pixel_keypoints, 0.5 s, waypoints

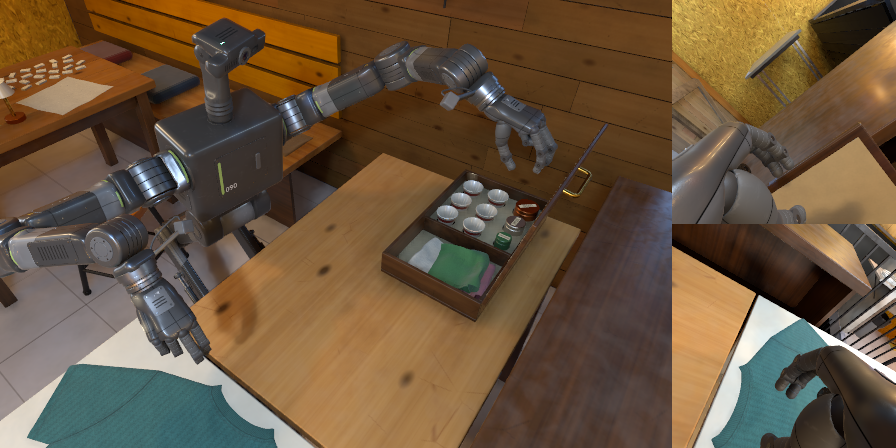R -257 210 815, 7 71 70, 65 49 -58, 44, tips 15 17 124, 24 76 125, 6 76 125, -10 40 66, -22 39 60. L 370 -117 896, 29 83 47, -73 -12 68, 37, tips 15 -21 124, 23 -73 125, 6 -73 125, -10 -40 66, -21 -39 60. Base. Camera 899, -2 -75 -67

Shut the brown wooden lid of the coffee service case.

R338617499349657501368695498t500500500i500500500m500500500r500499499l500500500 L683327500673413503705415499t500500500i500500500m500500500r500500501l500500501 B501500500
